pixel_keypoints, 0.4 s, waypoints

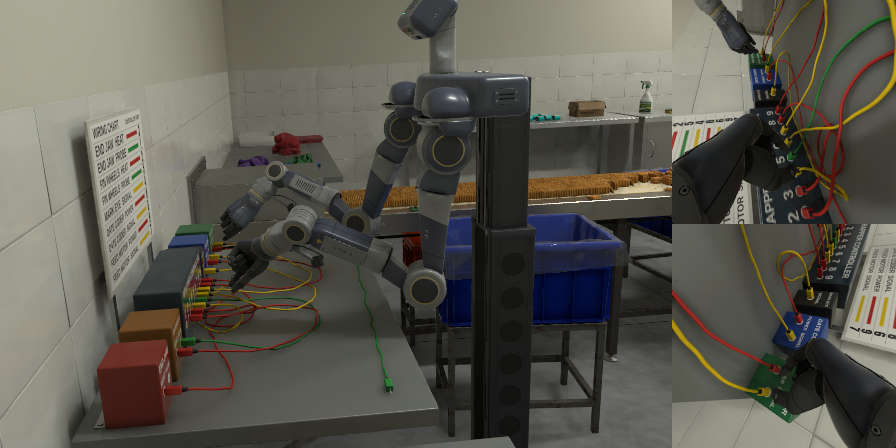R -326 32 1928, -62 57 54, -30 47 -83, 11, tips 15 29 124, 15 65 126, 6 43 74, -10 40 65, -21 39 58. L -238 142 1486, -65 76 -3, 31 23 -92, 10, tips 16 -28 124, 15 -65 125, 7 -42 72, -10 -41 63, -22 -39 58. Base. Camera 589, -5 -97 -25

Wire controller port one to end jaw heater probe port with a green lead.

R415484474405513486398518489t500500500i500500500m499500500r500500501l500500501 L452536465426605449417598452t500500500i500501500m500499502r500501503l501500502 B500500500
